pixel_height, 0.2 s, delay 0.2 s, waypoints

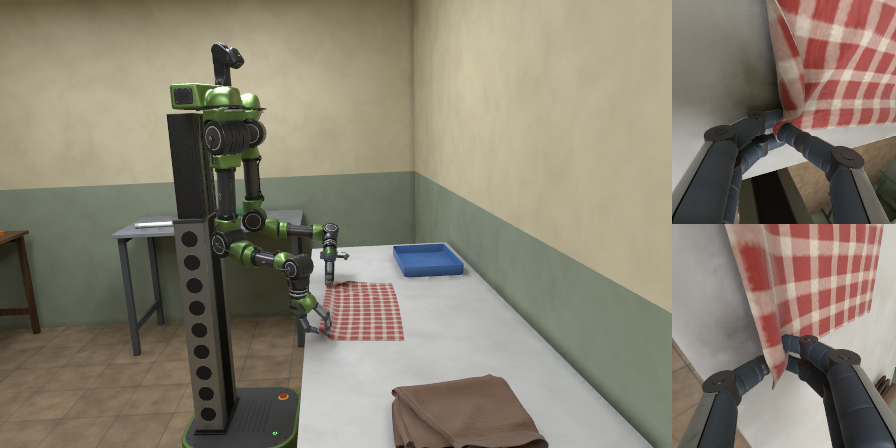R -65 683 1510, 59 80 -6, 80 -59 -9, 0, tips 0 -5 142, 12 4 144, -12 2 145. L -58 684 2004, -6 92 -38, 2 -38 -92, 0, tips 0 2 140, 12 -8 146, -12 -3 144. Base. Camera 709, -1 21 98, 100 4 0

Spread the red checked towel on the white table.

R323330028501500505519t500487503i500512502m500514501 L328281024512499498521t500517505i500491502m500486503 B500500500
